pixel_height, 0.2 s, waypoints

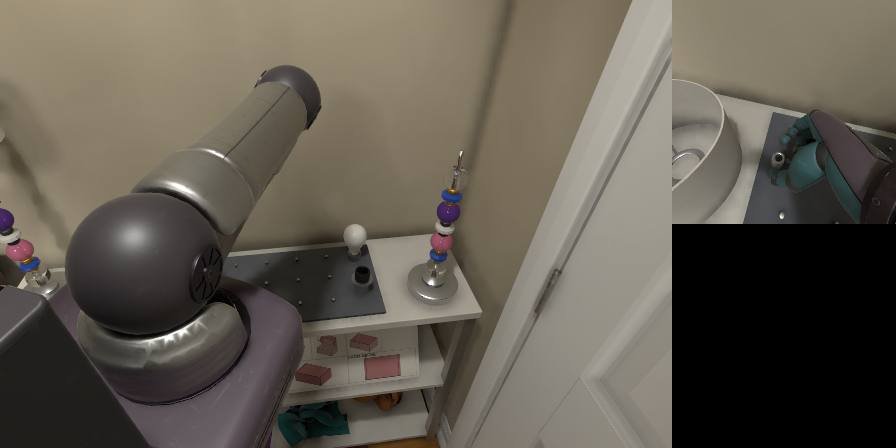R -350 714 651, -42 91 2, 4 0 100, 27, tips 15 18 124, 15 75 126, 6 44 74, -10 40 66, -22 39 59. Base. Camera 765, 0 64 77, 100 0 0

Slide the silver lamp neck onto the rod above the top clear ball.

R192287028500500500495t500502500i500495500m500500500r500500500l500500500 B500500500
